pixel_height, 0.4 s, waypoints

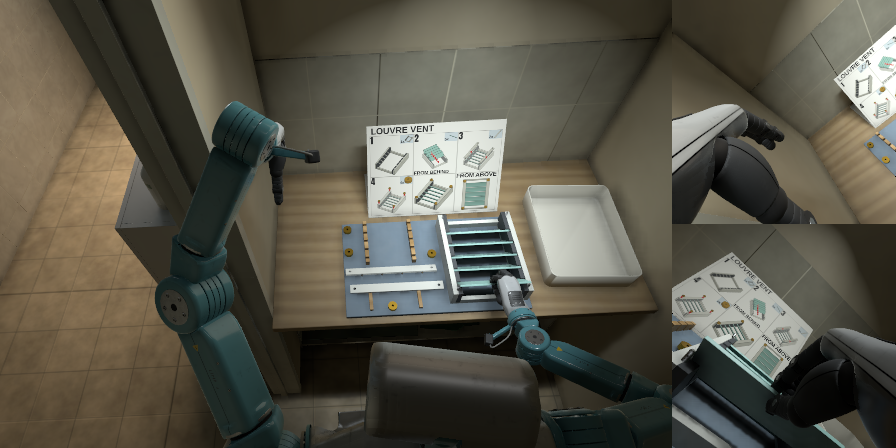R 387 1113 567, -3 78 62, -1 -62 78, 0, tips 15 40 124, 21 53 125, 5 54 125. L -128 613 544, 0 100 0, 7 0 -100, 96, tips 15 12 123, 21 -106 124, 4 -106 125. Base. Camera 1216, -3 82 57, 100 4 0

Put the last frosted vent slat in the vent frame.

R492282084500500501500t505536481i497476487m500488493 L277171603 B500500500
